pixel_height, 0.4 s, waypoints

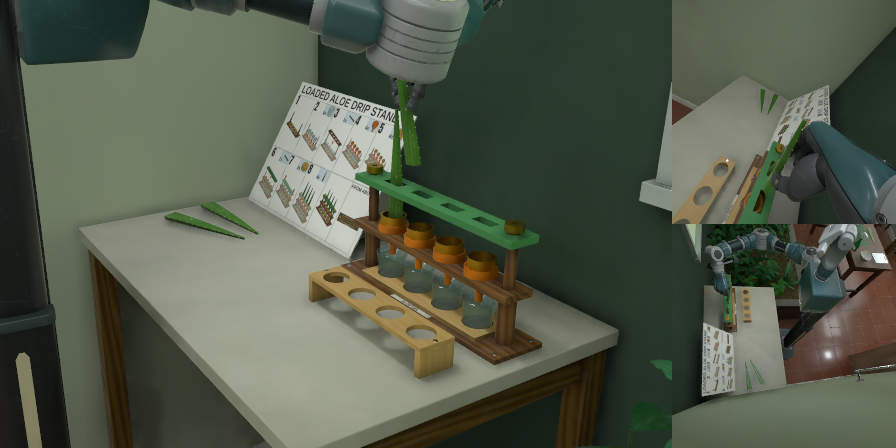R 114 254 1245, -15 98 -11, -52 2 85, 9, tips 15 29 124, 15 63 126, 6 43 70, -10 41 62, -21 40 56. Base. Camera 595, 0 35 94, 100 -1 0

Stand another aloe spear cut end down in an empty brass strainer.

R427118312493497513491t500504499i500496499m500500500r500500500l500500500 B500500500
